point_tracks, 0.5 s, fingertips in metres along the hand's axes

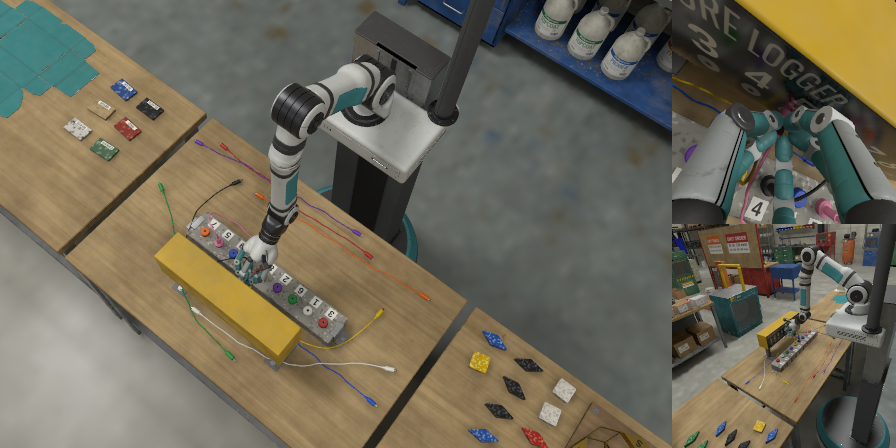R -262 161 1892, -46 79 40, -62 -61 49, 12, tips 0 -14 146, 12 -4 145, 7 10 145, -9 12 146, -15 -5 145. Base. Camera 1965, 6 -42 -90
0: (262.4, 245.9, 1.845)
1: (248.4, 281.5, 1.884)
2: (242.4, 274.4, 1.900)
3 thumb: (0.000, -0.014, 0.146)
4 index: (0.012, -0.004, 0.145)
5 middle: (0.007, 0.010, 0.145)
6 ring: (-0.009, 0.012, 0.146)
7 little: (-0.015, -0.005, 0.145)
base: (0.000, 0.000, 0.000)

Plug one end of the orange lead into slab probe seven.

0: (272.2, 229.9, 1.831)
1: (259.4, 267.9, 1.866)
2: (250.1, 257.4, 1.890)
3 thumb: (0.000, -0.022, 0.147)
4 index: (0.021, -0.007, 0.147)
5 middle: (0.012, 0.017, 0.146)
6 ring: (-0.013, 0.018, 0.147)
7 little: (-0.020, -0.006, 0.147)
